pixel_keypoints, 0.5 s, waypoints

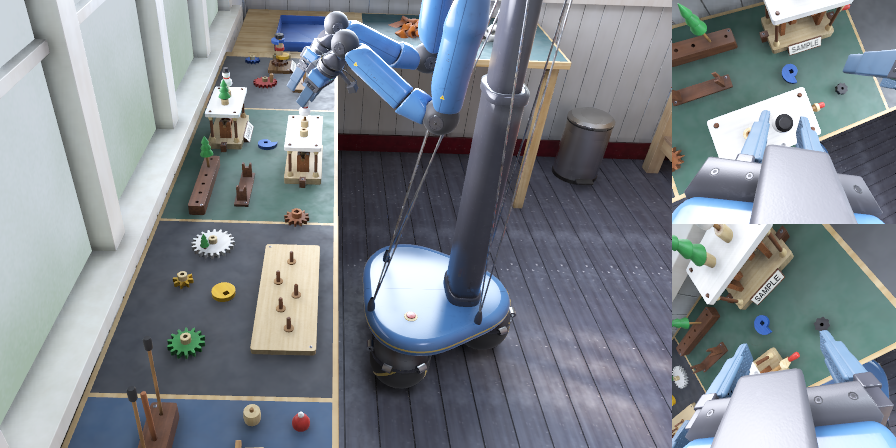R -115 -446 1909, -52 72 45, 43 -24 87, 94. L -87 -366 1740, -50 50 71, 50 -50 71, 38. Base. Camera 1774, 3 -80 -59

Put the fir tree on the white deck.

R482244500 L472252465460290471445303462 B500500500
